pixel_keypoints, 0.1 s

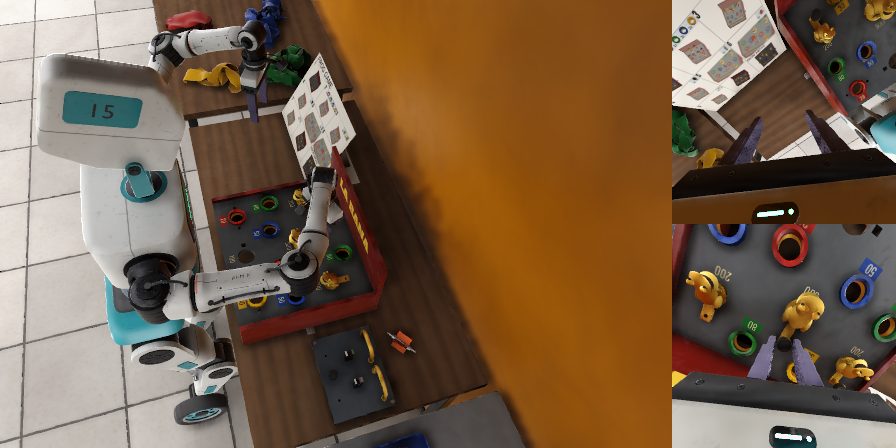R -47 24 1496, -6 55 83, -62 -67 40, 32. L -238 -357 1513, -6 55 83, -22 80 -55, 80. Base. Camera 1400, 6 -56 -83

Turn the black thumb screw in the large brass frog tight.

R485477500487512506481508495 L420280500 B500500500
